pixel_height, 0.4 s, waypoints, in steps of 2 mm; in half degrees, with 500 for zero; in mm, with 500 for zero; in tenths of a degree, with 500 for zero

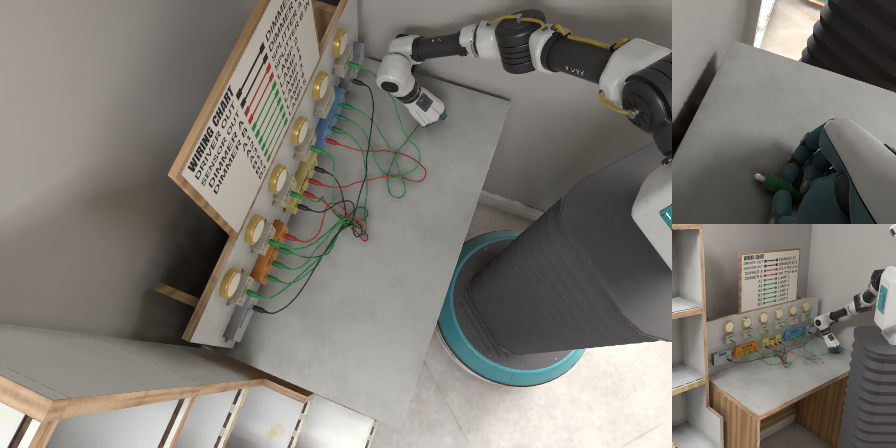R 186 1209 679, 7 96 29, 81 11 -58, 0, tips 18 35 106, 19 57 107, 7 43 66, -10 40 59, -21 40 54. Base. Camera 1985, -6 96 29, 100 6 0

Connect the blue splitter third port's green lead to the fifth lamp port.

R428108394500500500499t501504499i501495498m500501497r500502497l500501498
